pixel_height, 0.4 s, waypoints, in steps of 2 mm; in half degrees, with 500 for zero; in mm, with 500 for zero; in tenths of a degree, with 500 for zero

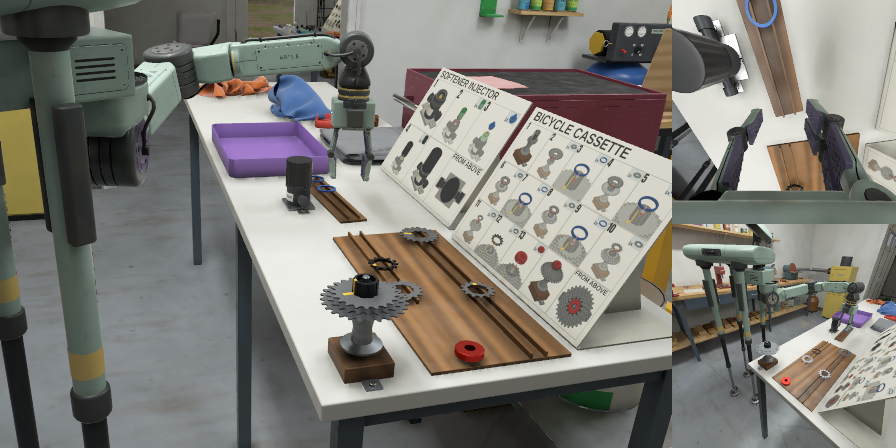R 48 420 1348, 0 100 -2, 99 0 10, 55. Base. Camera 1322, 2 37 93, 100 -5 0

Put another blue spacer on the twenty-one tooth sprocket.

R343163443502473500500 B500500500
